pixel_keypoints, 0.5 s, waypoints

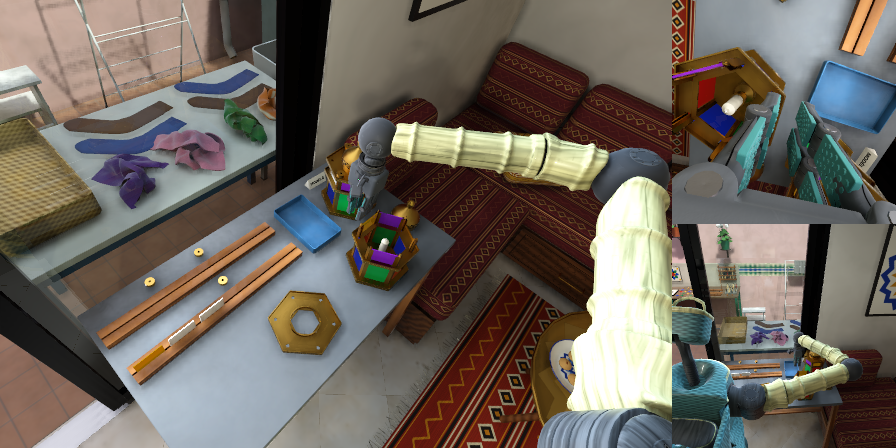R 63 -43 976, -13 62 77, -72 -59 36, 20. Base. Camera 948, 13 -62 -77

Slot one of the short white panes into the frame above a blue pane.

R482465462484520464471503467 B500500500
